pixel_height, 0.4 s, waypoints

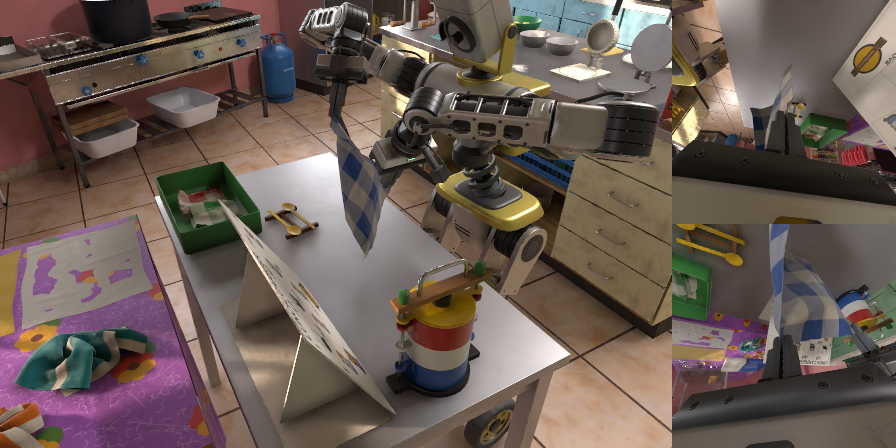R -17 414 1070, -20 82 -54, 94 0 -35, 2. L 87 487 881, -23 86 46, -89 0 -45, 2. Base. Camera 757, -2 56 83, 100 4 0

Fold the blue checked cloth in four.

R325123324496486501499 L377179288471500485498 B500500500
